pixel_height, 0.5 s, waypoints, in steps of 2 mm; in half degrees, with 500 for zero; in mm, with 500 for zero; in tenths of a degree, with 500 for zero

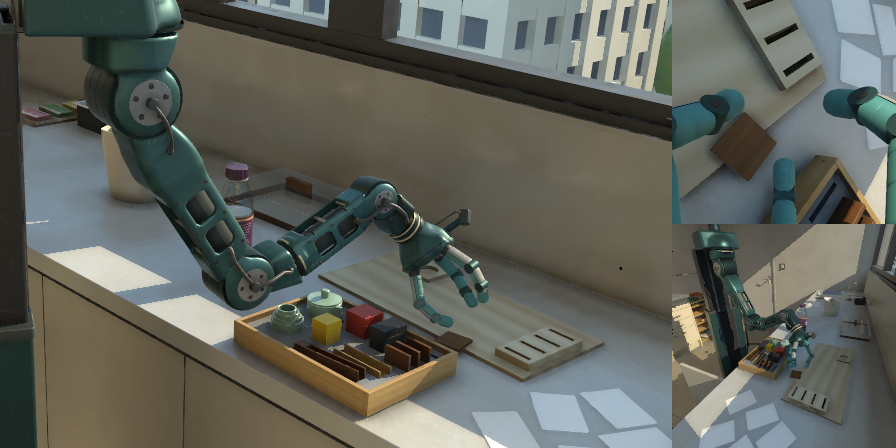R 266 712 1571, 63 68 -37, -32 -20 -93, 65, tips 0 -41 153, 35 20 152, -36 21 152. Base. Camera 1663, 2 35 94, 100 -7 0

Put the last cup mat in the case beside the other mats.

R452315463480494498501t500500500i500500500m500500500
